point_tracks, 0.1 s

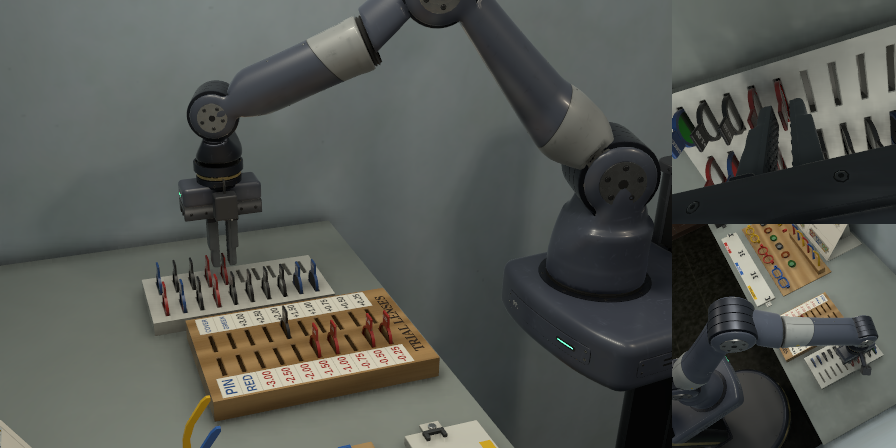R -166 48 1231, 0 91 41, 95 -13 29, 13. Camera 609, 0 -91 -41
0: (218.3, 179.7, 1.182)
1: (211.7, 257.0, 1.226)
2: (233.6, 253.9, 1.236)

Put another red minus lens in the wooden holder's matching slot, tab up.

0: (218.3, 179.8, 1.181)
1: (216.1, 256.5, 1.228)
2: (229.5, 254.6, 1.234)
